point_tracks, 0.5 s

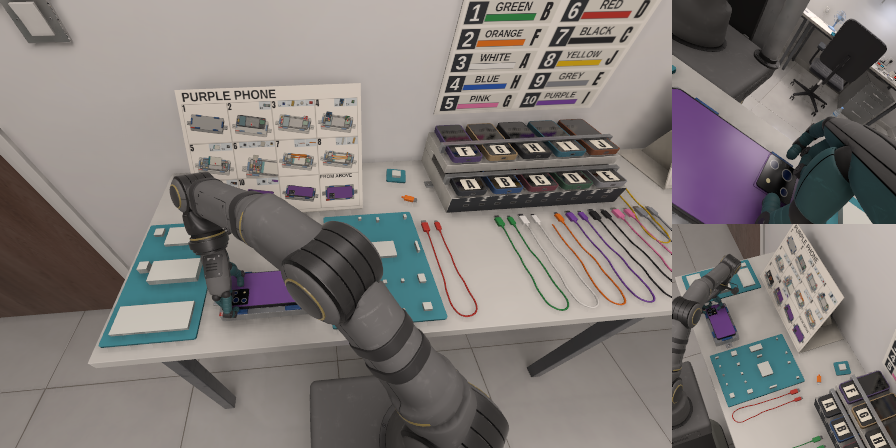R -185 144 571, 19 63 75, 3 76 -64, 26, tips 13 13 91, 13 66 92, 5 36 62. Base. Head -5 48. Camera 555, 0 -67 -74
0: (207.1, 265.0, 0.481)
1: (241.4, 286.5, 0.586)
2: (237.1, 308.6, 0.557)
3: (0.013, 0.013, 0.091)
4: (0.013, 0.066, 0.092)
5: (0.005, 0.036, 0.062)
base: (0.000, 0.000, 0.000)
head: (-0.086, 0.838)

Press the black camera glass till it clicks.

0: (198.6, 259.5, 0.469)
1: (235.2, 282.5, 0.574)
2: (230.5, 304.8, 0.545)
3: (0.012, 0.013, 0.091)
4: (0.013, 0.067, 0.092)
head: (-0.088, 0.837)
